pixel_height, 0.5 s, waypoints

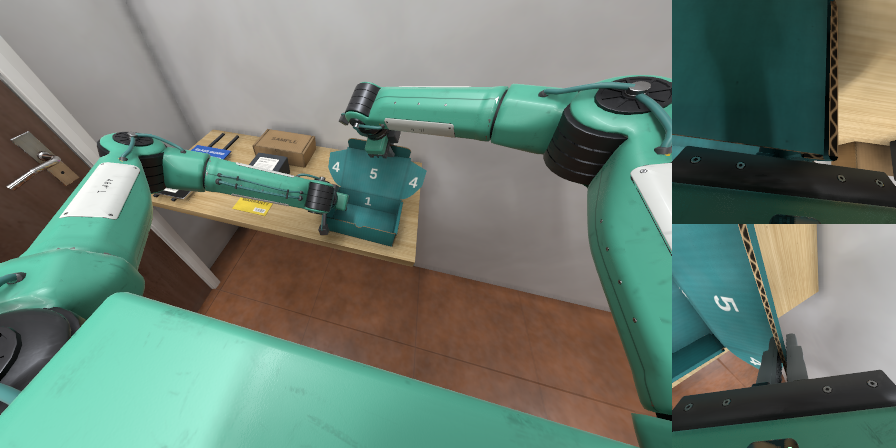R 160 390 591, 47 78 40, 26 -56 79, 7. L 1 559 557, 21 72 66, -95 0 31, 9. Base. Head 15 51. Camera 587, 0 78 63, 100 0 0

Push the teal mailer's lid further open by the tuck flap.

R388157153550508476501 L335201020502500499491 B500500500
